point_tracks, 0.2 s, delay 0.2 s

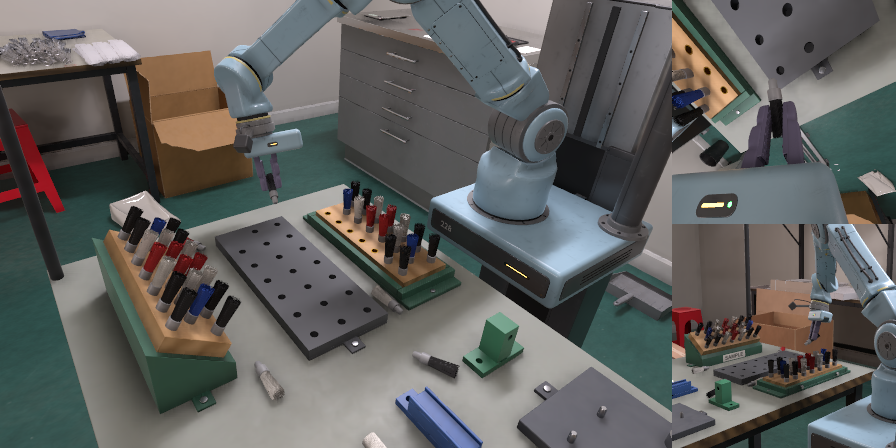R -127 -75 899, 18 95 26, -98 20 -7, 13. Base. Camera 1307, 3 -85 -53
0: (251.9, 116.9, 0.868)
1: (275.1, 180.5, 0.900)
2: (257.4, 184.0, 0.898)
base: (0.000, 0.000, 0.000)

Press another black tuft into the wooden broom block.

0: (268.7, 122.3, 0.832)
1: (288.2, 184.6, 0.890)
2: (277.5, 186.0, 0.892)
